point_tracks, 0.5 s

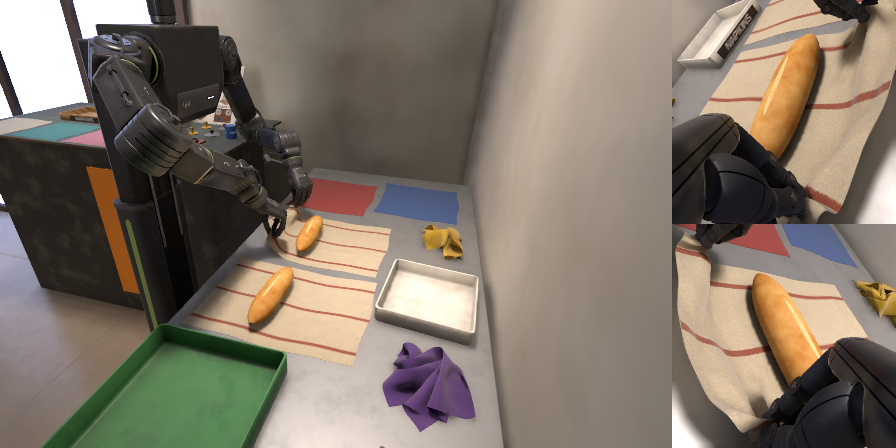R -177 21 1058, -11 86 49, 92 -10 38, 0, tips 13 30 105, 18 39 105, 3 39 106, -11 38 103, -23 40 92. L -129 -67 1223, -11 86 49, -61 -45 65, 0, tips 14 -37 105, 18 -43 106, 6 -39 106, -11 -38 103, -23 -40 92. Base. Camera 1383, 3 -88 -48
0: (273.6, 191.8, 0.999)
1: (268.7, 230.7, 1.054)
2: (275.7, 229.9, 1.062)
3: (0.013, 0.030, 0.105)
4: (0.018, 0.039, 0.105)
5: (0.003, 0.039, 0.106)
6: (-0.011, 0.038, 0.103)
7: (-0.023, 0.040, 0.092)
10: (297.8, 167.9, 1.164)
11: (293.9, 201.1, 1.229)
12: (297.3, 203.7, 1.216)
13: (0.014, -0.037, 0.105)
14: (0.018, -0.043, 0.106)
15: (0.006, -0.039, 0.106)
16: (-0.011, -0.038, 0.103)
17: (-0.023, -0.040, 0.092)
base: (0.000, 0.000, 0.000)

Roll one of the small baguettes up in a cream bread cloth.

0: (277.8, 189.9, 0.992)
1: (271.5, 228.7, 1.048)
2: (278.5, 228.2, 1.055)
3: (0.015, 0.055, 0.094)
4: (0.016, 0.027, 0.099)
5: (0.004, 0.032, 0.102)
10: (301.7, 166.0, 1.158)
11: (296.5, 199.0, 1.224)
12: (300.1, 201.7, 1.211)
13: (0.015, -0.061, 0.094)
14: (0.016, -0.028, 0.099)
15: (0.004, -0.032, 0.102)
